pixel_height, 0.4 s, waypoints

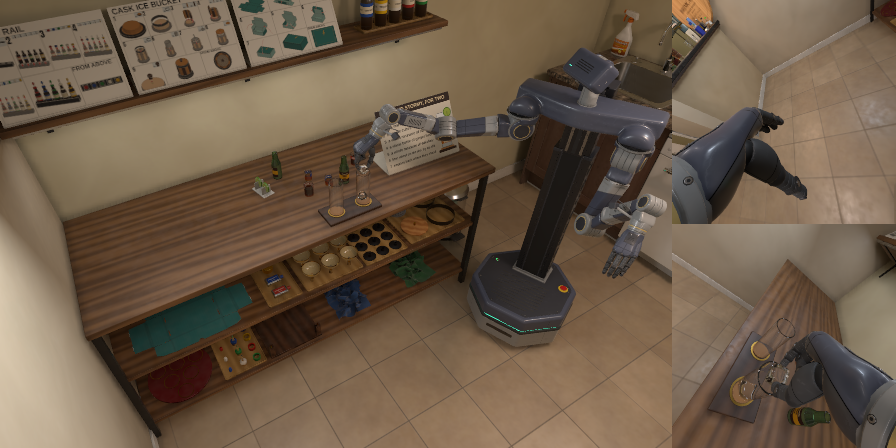R 80 1123 1605, -4 100 -2, -91 -5 -42, 16, tips 15 26 124, 15 68 125, 7 45 63, -10 42 56, -22 42 51. L 962 1265 1166, -3 100 2, 65 1 76, 96, tips 15 12 123, 21 -106 124, 4 -106 125, -13 -107 122, -28 -104 102. Base. Camera 1328, -2 67 74, 100 3 0

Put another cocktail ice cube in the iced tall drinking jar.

R362167199500500500499t500499500i500501500m500500500r500499500l501499500 L611262063 B500500500
